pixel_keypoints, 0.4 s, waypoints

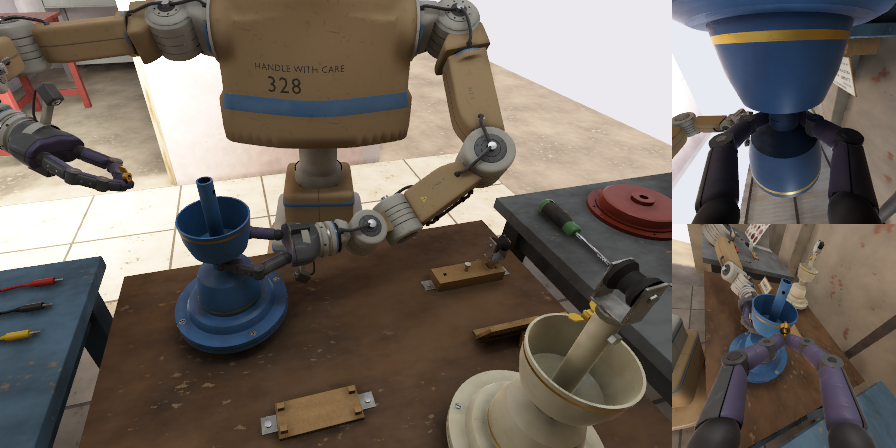R -305 -58 533, 90 43 -1, -16 32 -93, 0, tips 0 -6 146, 0 7 146. L -172 48 592, -94 14 -30, 32 58 -75, 28, tips 0 22 145, 0 -22 146. Base. Camera 1263, 1 -79 -61

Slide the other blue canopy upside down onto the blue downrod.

R209383500t500510495i500484492 L467526501395554510393533493t500498499i500504499 B500500500
